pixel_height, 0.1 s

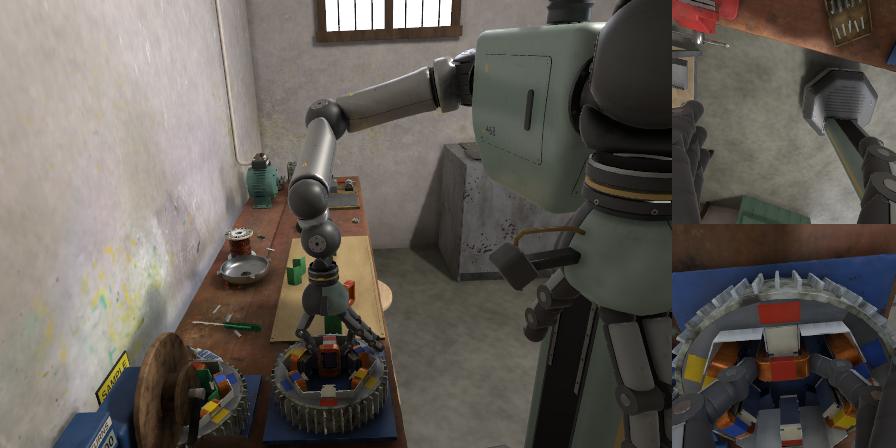R -38 571 732, 2 99 -13, 100 -2 0, 39, tips 0 -30 145, 23 97 134, 0 27 146, -23 102 130. L 187 249 267, 0 100 0, -16 0 99, 126, tips 0 76 145, 23 -74 147, 0 -74 147, -23 -74 147. Base. Camera 649, -2 38 93, 100 4 0

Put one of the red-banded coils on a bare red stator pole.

R329346075507500500485t500517496i500503497m500476492r500503497 L591382400 B500500500
